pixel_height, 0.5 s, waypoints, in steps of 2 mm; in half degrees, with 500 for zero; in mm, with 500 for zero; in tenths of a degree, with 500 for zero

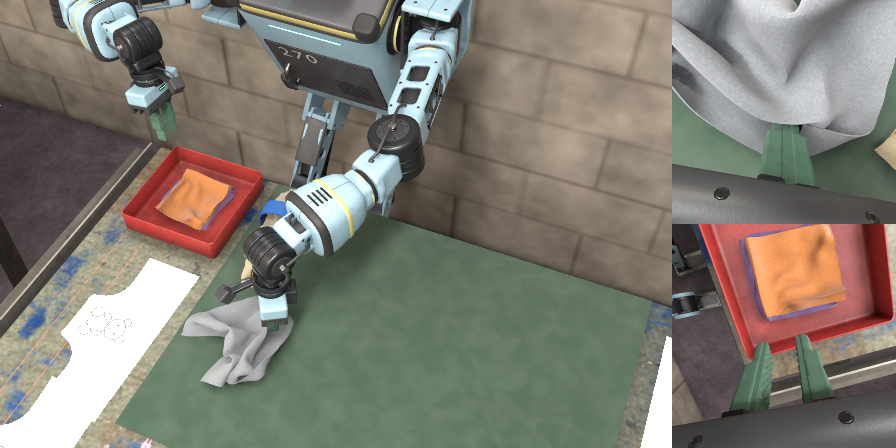R -387 1149 1266, 10 99 -14, -46 -8 -89, 22. L -162 1288 877, -7 100 0, -15 -1 99, 0. Base. Camera 2158, -3 75 66, 100 3 0

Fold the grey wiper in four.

R166129504 L276309437500500500500
